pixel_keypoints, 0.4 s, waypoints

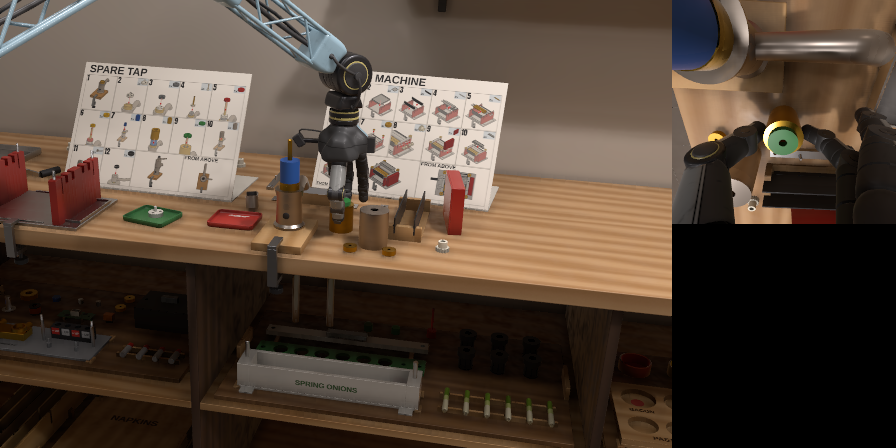R 12 -36 1649, -2 94 35, 19 -34 92, 44, tips 0 -36 176, 30 100 174, 0 32 178, -30 94 176. Camera 600, 3 -93 -35

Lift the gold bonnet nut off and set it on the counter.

R506389500502480498507464502t500498500i500500500m500502500r500500500
